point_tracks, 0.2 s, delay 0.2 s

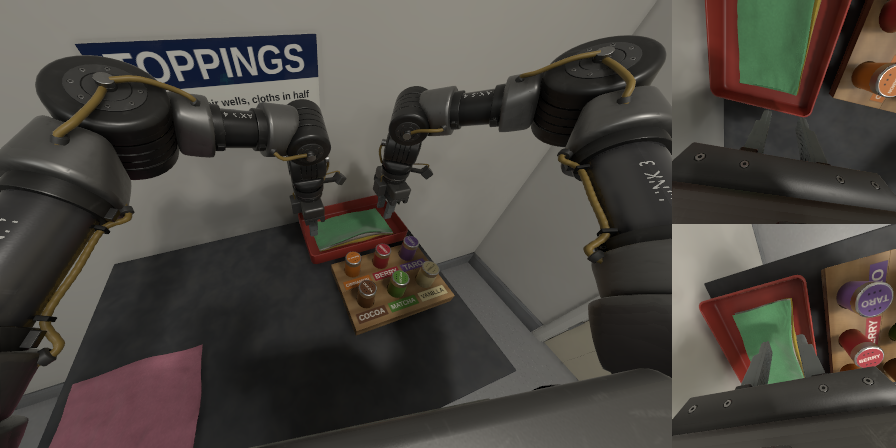R 143 -44 666, -3 64 77, 31 74 -60, 36. L -67 4 618, -3 63 78, 30 74 -59, 36. Base. Head -9 46. Camera 568, 0 -70 -72
0: (392.4, 176.1, 0.573)
1: (379.2, 201.9, 0.683)
2: (387.3, 215.0, 0.649)
10: (307.9, 192.7, 0.525)
11: (313.2, 232.4, 0.602)
12: (308.4, 217.3, 0.635)
base: (0.000, 0.000, 0.000)
head: (-0.151, 0.800)

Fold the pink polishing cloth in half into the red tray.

0: (377.0, 179.9, 0.531)
1: (367.0, 207.3, 0.640)
2: (373.5, 222.4, 0.602)
10: (282.4, 192.3, 0.498)
11: (290.9, 235.5, 0.570)
12: (289.0, 218.7, 0.607)
